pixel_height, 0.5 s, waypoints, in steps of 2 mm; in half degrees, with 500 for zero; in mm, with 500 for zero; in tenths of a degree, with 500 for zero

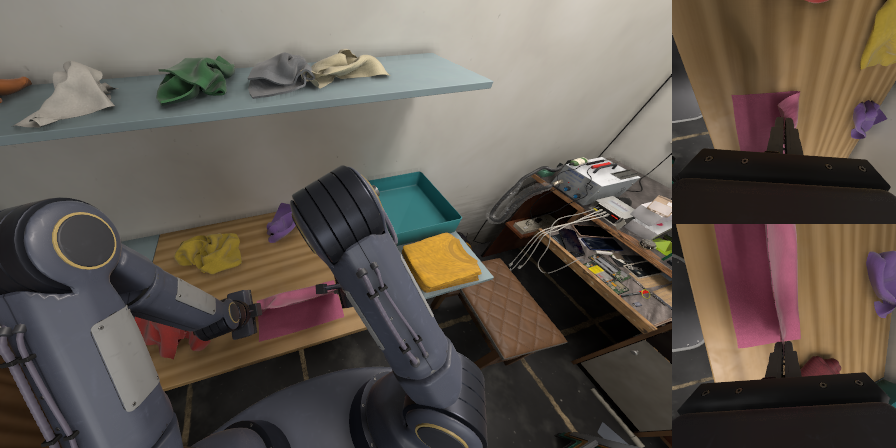R 4 701 372, -28 89 36, -26 -44 86, 2. L -236 702 304, 5 89 46, -25 -44 86, 2. Base. Camera 1573, 0 73 68, 100 0 0

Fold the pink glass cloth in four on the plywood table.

R339302417511501503498 L258325417511500503498 B500500500
